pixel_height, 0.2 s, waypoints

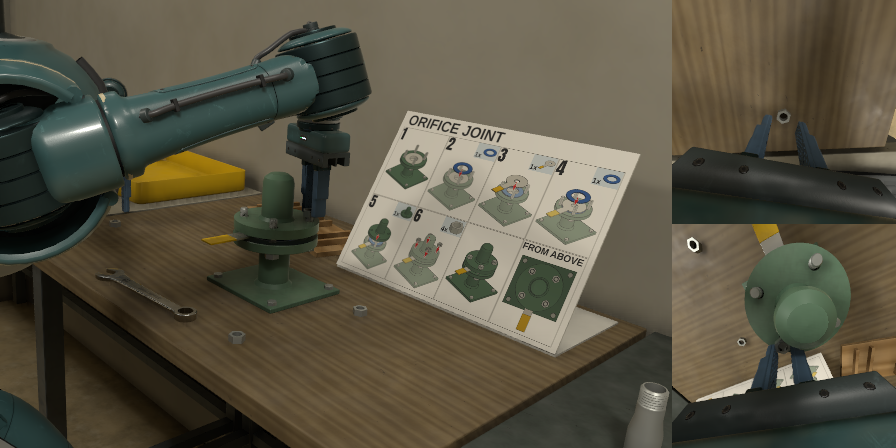R -13 277 1047, 1 100 0, -53 1 85, 18. L -396 374 1308, 4 100 -7, -87 0 -48, 34. Base. Camera 412, 2 28 96, 100 -8 0

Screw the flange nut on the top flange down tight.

R313206135501559499497 L112205038 B500500500
